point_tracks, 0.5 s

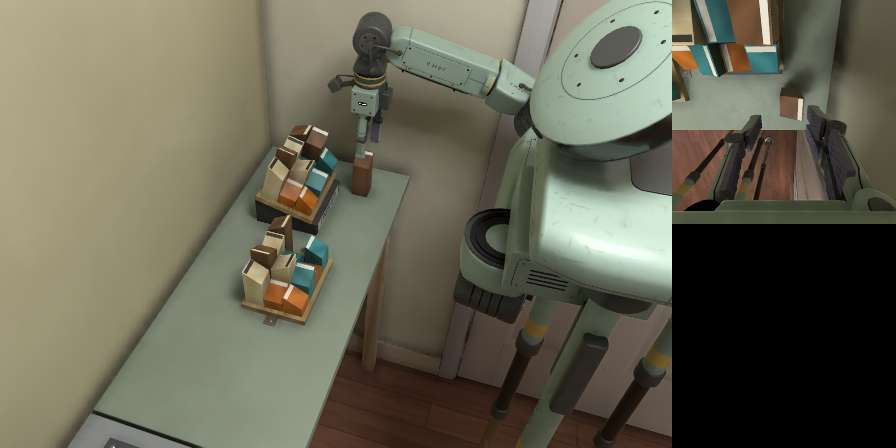R 64 -177 1319, -2 73 68, 32 -64 70, 57. Base. Camera 932, 2 -72 -69
0: (367.7, 92.6, 1.237)
1: (359.1, 151.1, 1.292)
2: (369.4, 131.6, 1.346)
base: (0.000, 0.000, 0.000)

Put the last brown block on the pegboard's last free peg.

0: (368.6, 90.6, 1.244)
1: (359.9, 148.7, 1.300)
2: (370.2, 129.1, 1.353)
